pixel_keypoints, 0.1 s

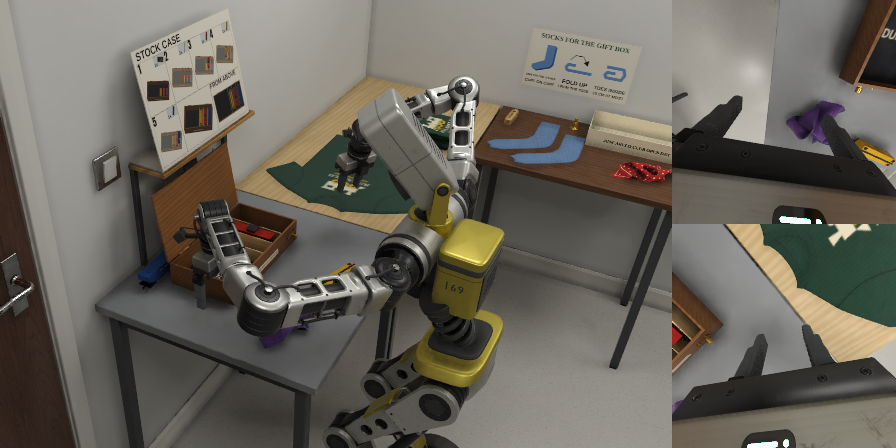R 37 -115 2088, -20 69 69, 79 -30 54, 50. L -276 153 1631, -5 83 55, 47 -46 75, 110. Base. Camera 1199, 6 -83 -55

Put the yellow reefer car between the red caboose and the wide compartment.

R520396500502446500520437500 L379533499397575500364619500 B507499467
